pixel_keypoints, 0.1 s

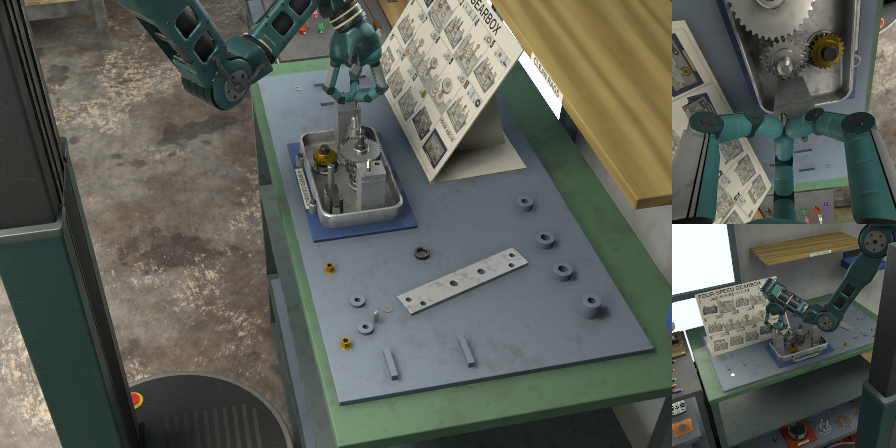R 35 -230 1676, 1 74 68, -86 -34 38, 2, tips 0 -10 136, 9 5 136, -7 4 136. Base. Camera 1941, -1 -75 -66

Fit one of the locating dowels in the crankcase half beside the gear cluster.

R518233503525321501510314503t500519480i479485478m521487479 B500500500
